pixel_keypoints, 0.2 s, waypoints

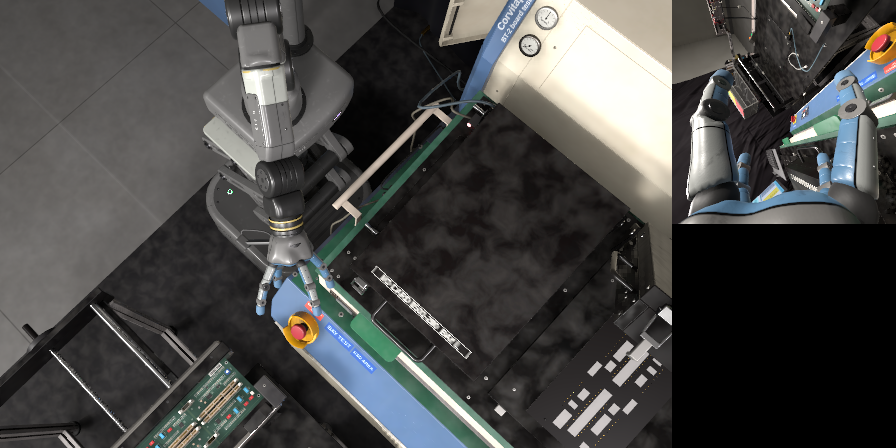R -72 130 1179, 10 93 36, 84 -27 47, 126, tips 0 -73 123, 72 0 123, 0 72 123, -72 0 123. Camera 1658, 0 -28 -96

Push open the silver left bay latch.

R436522531422636522491588509t500500500i500500500m500500500r500500500
